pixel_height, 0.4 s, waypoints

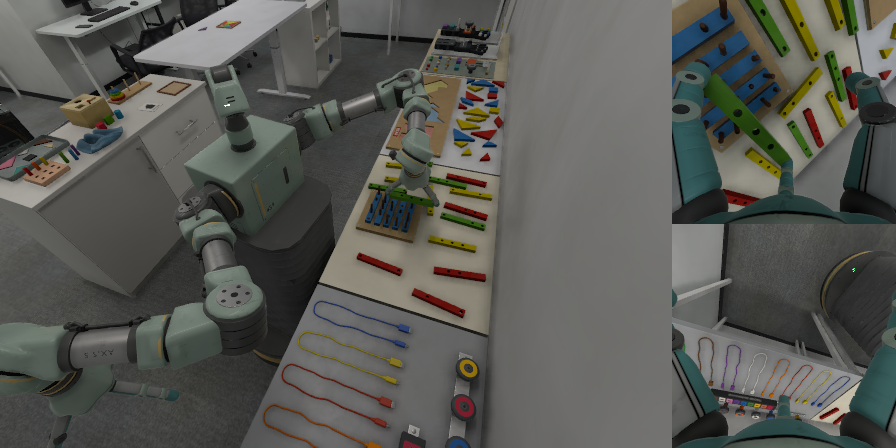R -446 641 140, 0 100 0, 49 0 87, 142, tips 0 -108 127, 96 55 129, -96 55 129. L 221 708 768, 19 87 44, 33 -48 81, 142, tips 0 80 146, 80 -41 142, -80 -40 142. Base. Camera 838, -4 75 66, 100 5 0

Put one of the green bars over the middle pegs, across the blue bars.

R118398197t500499499i500500500m500500500 L396184119499497501500t500500500i484503506m515503506 B500500500
